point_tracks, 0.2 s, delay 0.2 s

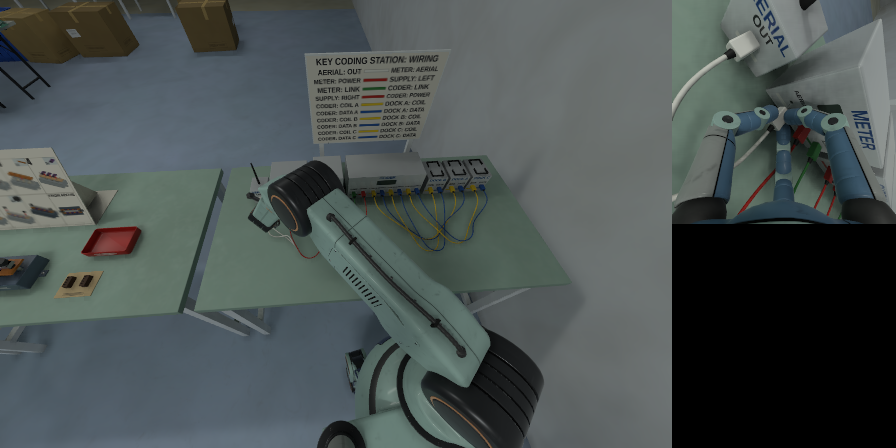R -233 -96 925, -6 -30 95, 84 -52 -11, 11, tips 0 -16 145, 7 4 142, -14 8 145. Base. Head -11 56. Camera 767, 0 -55 -83
0: (272.6, 206.2, 0.811)
1: (275.5, 201.7, 0.927)
2: (281.6, 197.7, 0.923)
3: (0.000, -0.016, 0.145)
4: (0.007, 0.004, 0.142)
5: (-0.014, 0.008, 0.145)
base: (0.000, 0.000, 0.000)
head: (-0.196, 0.983)

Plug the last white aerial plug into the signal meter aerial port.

0: (272.6, 205.2, 0.813)
1: (276.6, 200.1, 0.929)
2: (280.5, 197.5, 0.927)
3: (0.000, -0.010, 0.142)
5: (-0.008, 0.000, 0.140)
